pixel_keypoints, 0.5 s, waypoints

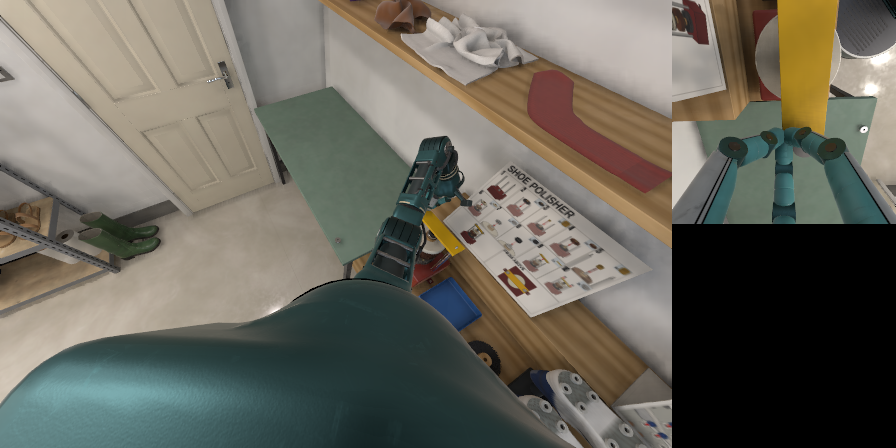R 325 -65 771, 0 52 86, -100 -6 3, 0, tips 0 -8 154, 6 4 154, -6 4 153. Camera 929, 0 -51 -86

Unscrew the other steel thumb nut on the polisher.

R595429512585465511580464511t500504497i493496497m506497497
